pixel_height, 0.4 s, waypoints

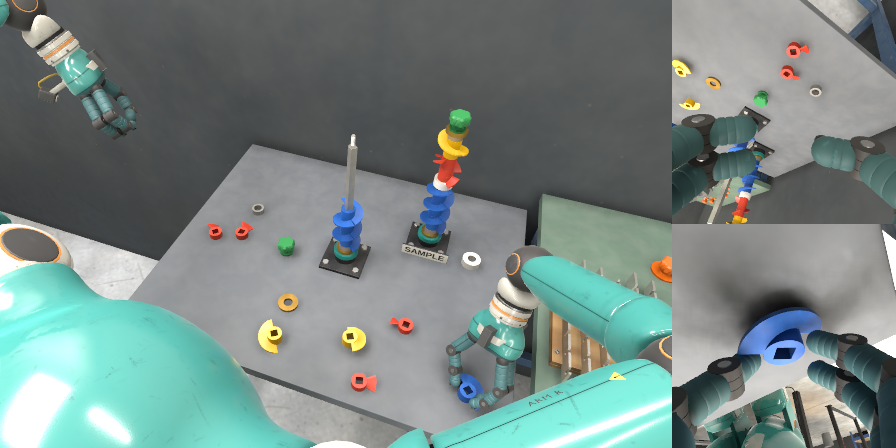R 243 735 328, -29 87 -41, 62 -15 -77, 30, tips 0 -24 145, 12 23 146, -12 24 147. L -356 484 697, 49 87 -6, -19 18 97, 32, tips 0 25 130, 12 -24 131, -12 -24 130. Base. Camera 763, 2 72 69, 100 -3 0

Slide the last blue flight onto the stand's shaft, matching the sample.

R467387027500500500488t500506500i500495500m500493500 L131126279500500500501t500500500i500500500m500500500 B500500500
